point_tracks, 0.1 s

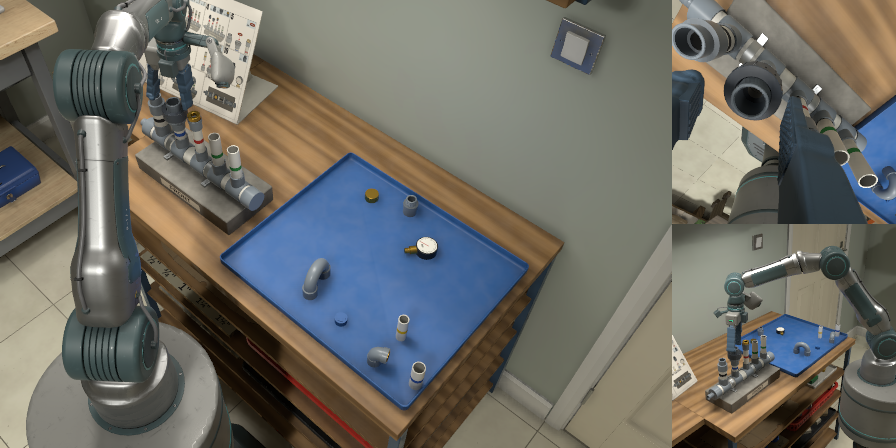R -336 -272 1464, -1 63 78, 96 22 -16, 65. Base. Camera 1209, 1 -63 -78
0: (174.3, 55.7, 1.371)
1: (166.1, 96.7, 1.471)
2: (201.6, 104.1, 1.457)
base: (0.000, 0.000, 0.000)

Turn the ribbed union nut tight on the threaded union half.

0: (175.1, 61.1, 1.383)
1: (167.0, 101.8, 1.482)
2: (202.7, 108.2, 1.470)
